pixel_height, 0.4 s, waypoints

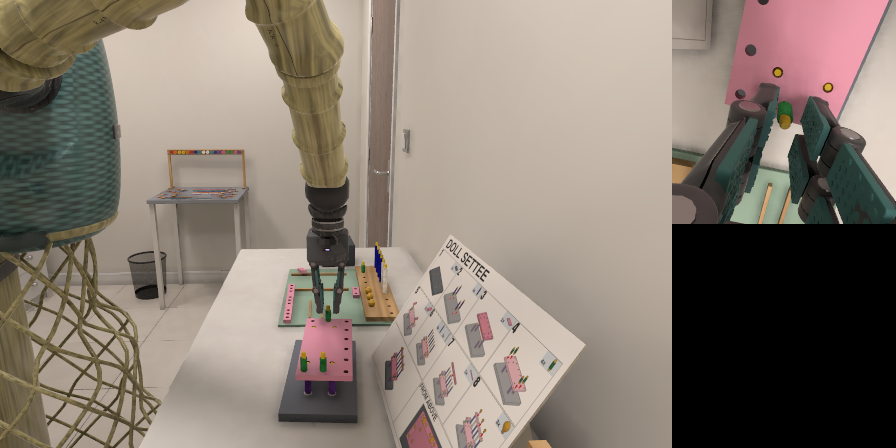R -15 371 826, 0 100 0, -100 0 3, 20. Base. Camera 493, 0 25 97, 100 0 0

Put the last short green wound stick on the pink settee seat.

R335274153500504500500 B500500500
